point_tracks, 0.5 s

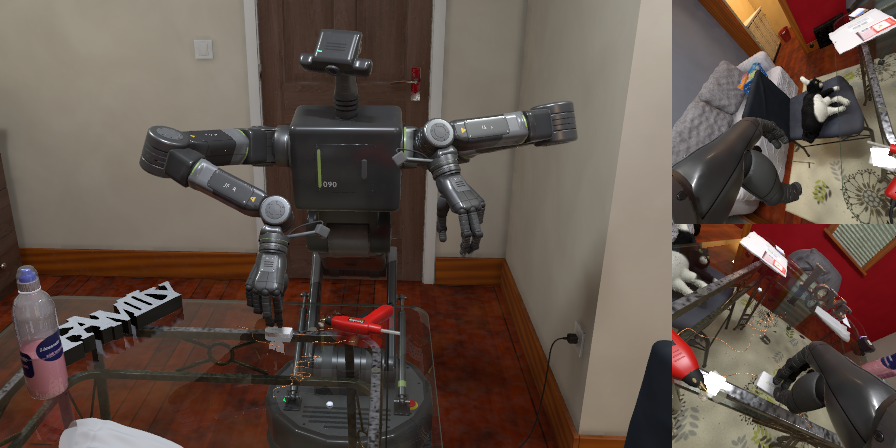R -125 199 1347, 1 94 34, -15 33 -93, 1, tips 15 37 125, 24 52 126, 6 52 126, -10 40 66, -21 39 60. L 245 38 1335, 0 94 35, -49 -30 82, 61, tips 15 -9 124, 24 -85 125, 7 -85 125, -10 -40 66, -21 -39 60. Camera 685, -1 -94 -35
0: (272.6, 265.7, 1.306)
1: (276.3, 316.4, 1.356)
2: (273.9, 321.1, 1.337)
3: (0.015, 0.037, 0.125)
4: (0.024, 0.052, 0.126)
5: (0.006, 0.052, 0.126)
6: (-0.010, 0.040, 0.066)
7: (-0.021, 0.039, 0.060)
10: (457.3, 185.5, 1.293)
11: (441.5, 235.1, 1.368)
12: (466.5, 247.7, 1.302)
13: (0.015, -0.009, 0.124)
14: (0.024, -0.085, 0.125)
15: (0.007, -0.085, 0.125)
16: (-0.010, -0.040, 0.066)
17: (-0.021, -0.039, 0.060)

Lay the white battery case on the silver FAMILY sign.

0: (272.6, 265.7, 1.306)
1: (279.3, 310.6, 1.381)
2: (270.8, 327.2, 1.312)
3: (0.015, 0.011, 0.125)
4: (0.024, 0.082, 0.125)
5: (0.006, 0.083, 0.126)
10: (457.4, 185.5, 1.293)
11: (441.5, 235.1, 1.368)
12: (466.5, 247.7, 1.302)
